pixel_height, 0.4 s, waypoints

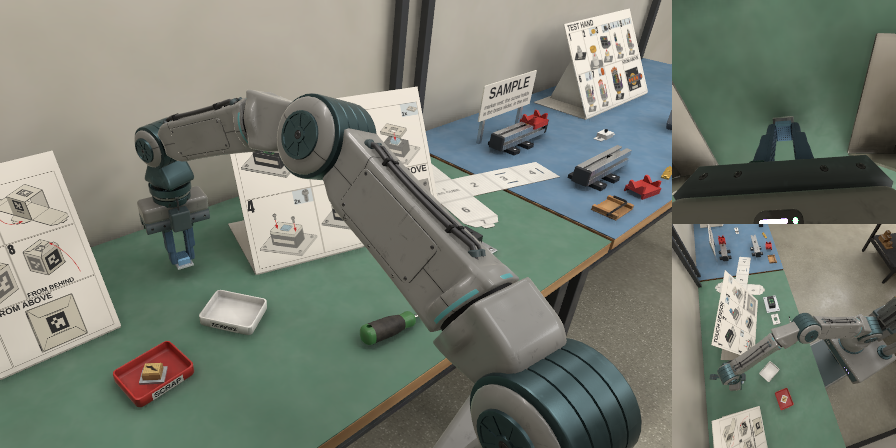R -274 593 808, 0 100 0, 86 0 51, 21. Base. Camera 636, 1 54 84, 100 -2 0

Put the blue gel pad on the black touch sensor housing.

R219263081500533500493 B500500500
